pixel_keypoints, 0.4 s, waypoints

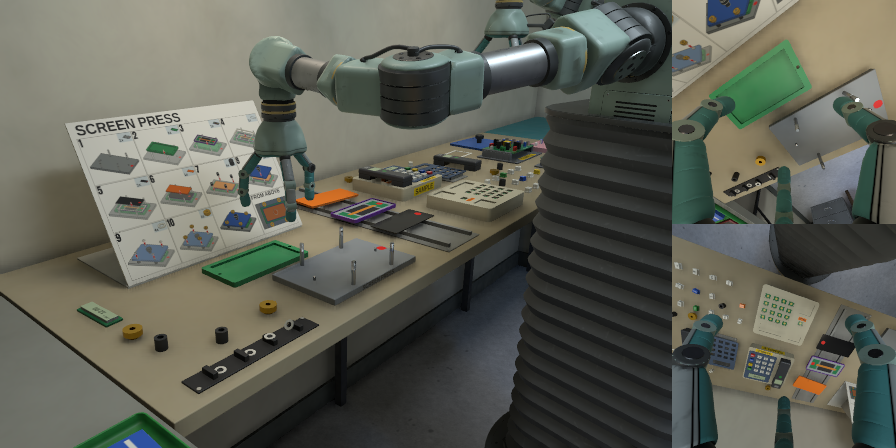R 380 -334 1282, 0 94 34, -79 20 -57, 142, tips 0 -82 147, 71 41 147, -71 41 147. L -97 -40 1009, 0 94 34, 68 -25 69, 121, tips 0 68 146, 59 -34 147, -59 -34 147. Base. Camera 1229, 0 -94 -34

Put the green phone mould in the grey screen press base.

R670199500685279500642285500 L431425558459503552406530558t500502500i500500500m500500500 B500500500
